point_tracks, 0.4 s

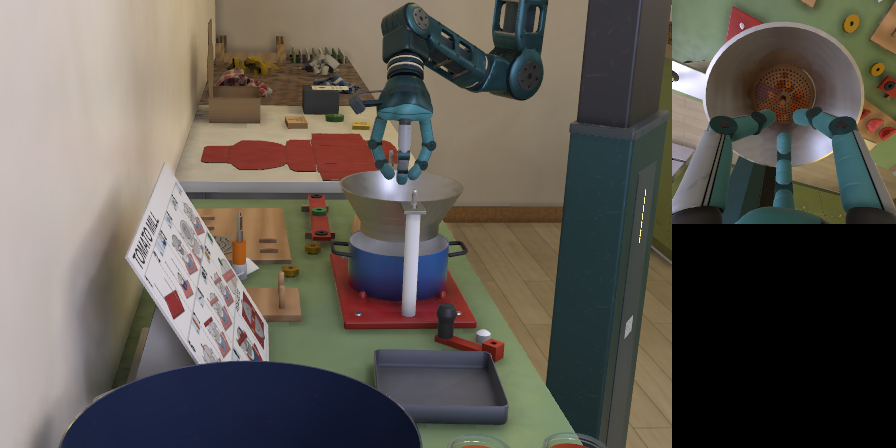R 109 -86 1587, -2 96 29, 3 -29 96, 26, tips 0 -21 152, 18 11 152, -18 11 152. Base. Camera 1356, 2 -96 -30
0: (403.7, 99.7, 1.551)
1: (401.1, 174.7, 1.565)
2: (400.0, 168.1, 1.608)
3: (0.000, -0.021, 0.152)
4: (0.018, 0.011, 0.152)
5: (-0.018, 0.011, 0.152)
base: (0.000, 0.000, 0.000)

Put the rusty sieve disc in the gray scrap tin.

0: (403.3, 113.4, 1.556)
1: (400.7, 188.1, 1.570)
2: (399.6, 181.0, 1.614)
